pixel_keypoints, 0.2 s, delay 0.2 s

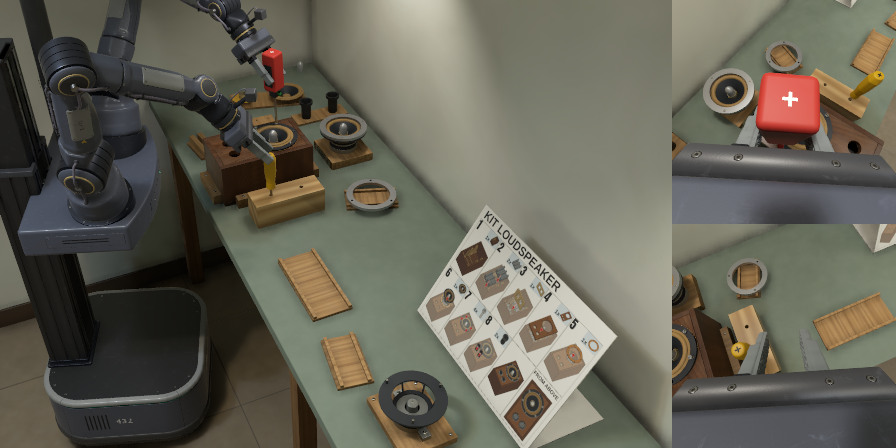R -163 -168 1869, 64 55 54, 9 64 -76, 36. L -162 -393 2093, 59 80 14, -57 53 -63, 42. Base. Camera 2109, 0 -77 -63

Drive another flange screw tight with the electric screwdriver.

R395346500 L412227503432288505445276501 B500500500
